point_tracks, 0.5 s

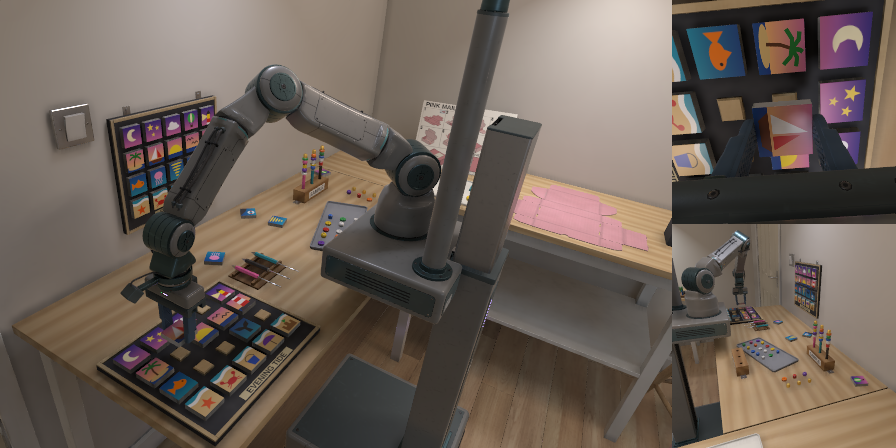R -317 213 910, -10 87 48, -87 -31 38, 49. Base. Camera 1536, 9 -87 -48
0: (173.0, 280.8, 0.852)
1: (190.4, 335.9, 0.897)
2: (165.0, 322.2, 0.923)
base: (0.000, 0.000, 0.000)

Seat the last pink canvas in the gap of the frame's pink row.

0: (172.6, 292.4, 0.864)
1: (188.8, 345.5, 0.910)
2: (165.7, 333.0, 0.934)
